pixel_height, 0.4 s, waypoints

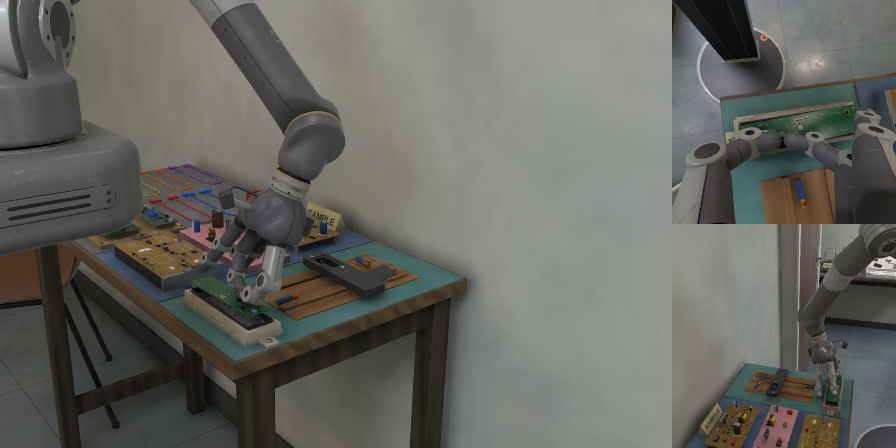R -143 469 1022, -41 90 -15, -46 -6 88, 2, tips 0 -16 158, 30 102 174, 0 10 160, -30 105 172. Base. Camera 521, 0 33 95, 100 -1 0

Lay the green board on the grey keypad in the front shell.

R240296047500500500498t500505497i500507495m500493496r500500500 B500500500
